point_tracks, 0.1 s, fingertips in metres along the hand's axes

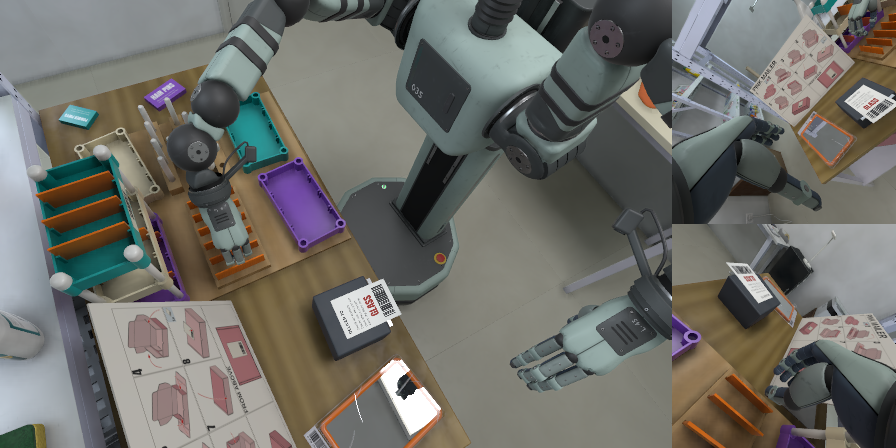R -174 39 685, -8 43 90, 43 83 -36, 16, tips 12 25 105, 18 54 105, 3 54 105, -10 54 102. L 262 147 463, -8 43 90, 84 -46 30, 81, tips 13 10 103, 18 -89 104, 3 -89 105, -11 -90 102. Base. Camera 1576, 8 -44 -90
0: (227.8, 214.6, 0.577)
1: (236.1, 236.1, 0.692)
2: (242.7, 252.9, 0.679)
3 thumb: (0.012, 0.025, 0.105)
4 index: (0.018, 0.054, 0.105)
5 middle: (0.003, 0.054, 0.105)
6 ring: (-0.010, 0.054, 0.102)
10: (622.0, 323.7, 0.356)
11: (574.1, 320.8, 0.478)
12: (519.1, 365.8, 0.449)
13 thumb: (0.013, 0.010, 0.103)
14 index: (0.018, -0.089, 0.104)
15 middle: (0.003, -0.089, 0.105)
16 ring: (-0.011, -0.090, 0.102)
base: (0.000, 0.000, 0.000)

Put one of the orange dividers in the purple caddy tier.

0: (225.9, 226.5, 0.602)
1: (234.0, 245.4, 0.716)
2: (240.9, 261.6, 0.703)
3 thumb: (0.012, 0.025, 0.104)
10: (622.1, 323.5, 0.356)
11: (574.2, 320.5, 0.478)
12: (519.2, 365.6, 0.449)
